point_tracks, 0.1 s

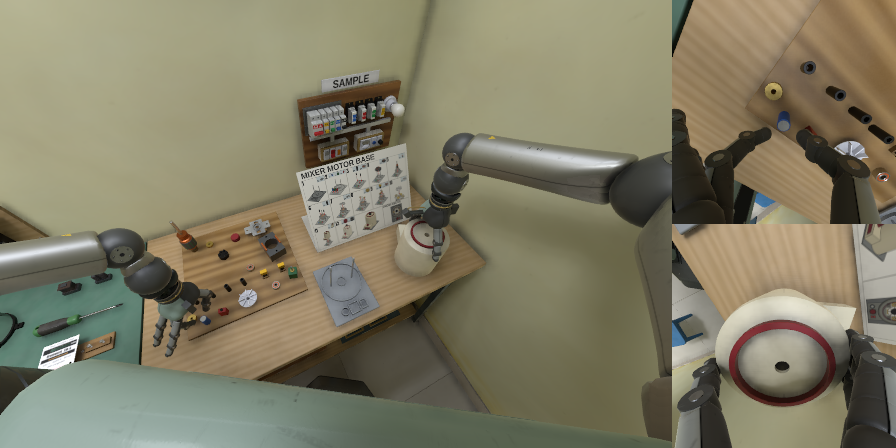R 287 37 747, 5 63 78, -12 -77 63, 126, tips 0 -81 142, 23 73 147, 0 76 145, -23 73 147. L -388 255 662, -1 64 76, 51 -65 56, 28, tips 0 23 145, 23 -103 129, 0 -22 146, -23 -101 131. Base. Head 7 51. Camera 1571, 0 -63 -78
0: (436.1, 209.2, 0.654)
1: (433.9, 254.2, 0.702)
2: (417.4, 217.2, 0.793)
3: (0.000, -0.081, 0.142)
4: (0.023, 0.073, 0.147)
5: (0.000, 0.076, 0.145)
6: (-0.023, 0.073, 0.147)
10: (175.6, 296.4, 0.570)
11: (204.3, 306.5, 0.675)
12: (190.0, 321.2, 0.649)
13: (0.000, 0.023, 0.145)
14: (0.023, -0.103, 0.129)
15: (0.000, -0.022, 0.146)
16: (-0.023, -0.101, 0.131)
base: (0.000, 0.000, 0.000)
head: (0.115, 0.890)

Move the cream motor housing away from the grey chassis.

0: (435.9, 209.6, 0.655)
1: (433.6, 254.2, 0.704)
2: (417.4, 217.5, 0.794)
3: (0.000, -0.050, 0.150)
4: (0.023, 0.056, 0.152)
5: (0.000, 0.063, 0.149)
6: (-0.023, 0.054, 0.152)
10: (175.5, 296.5, 0.570)
11: (204.1, 306.6, 0.675)
12: (189.9, 321.3, 0.649)
13: (0.000, 0.024, 0.144)
16: (-0.023, -0.103, 0.129)
